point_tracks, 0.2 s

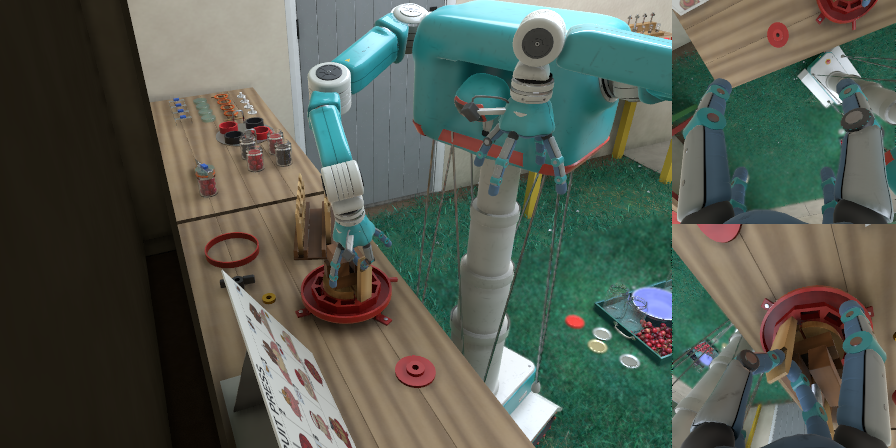R 52 82 1165, 19 75 63, -62 -41 67, 3, tips 0 -8 123, 75 0 122, 0 8 123, -78 0 121. L 295 -82 899, 3 85 52, -70 -35 62, 126, tips 0 73 123, 73 0 123, 0 -73 123, -73 0 123. Base. Camera 1664, -3 -85 -53
0: (350.0, 218.6, 1.090)
1: (363.3, 264.4, 1.158)
2: (356.3, 259.5, 1.173)
3: (0.000, -0.008, 0.123)
4: (0.075, 0.000, 0.122)
5: (0.000, 0.008, 0.123)
6: (-0.078, 0.000, 0.121)
10: (528.6, 100.5, 0.836)
11: (478.3, 159.4, 0.944)
12: (560.4, 186.3, 0.854)
13: (0.000, 0.073, 0.123)
14: (0.073, 0.000, 0.123)
15: (0.000, -0.073, 0.123)
16: (-0.073, 0.000, 0.123)
base: (0.000, 0.000, 0.000)

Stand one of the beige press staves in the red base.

0: (350.0, 222.4, 1.094)
1: (363.7, 268.1, 1.161)
2: (356.0, 262.7, 1.178)
3: (0.000, -0.011, 0.123)
5: (0.000, 0.010, 0.123)
6: (-0.077, 0.000, 0.122)
10: (528.6, 100.5, 0.837)
11: (478.3, 159.4, 0.944)
12: (560.4, 186.3, 0.854)
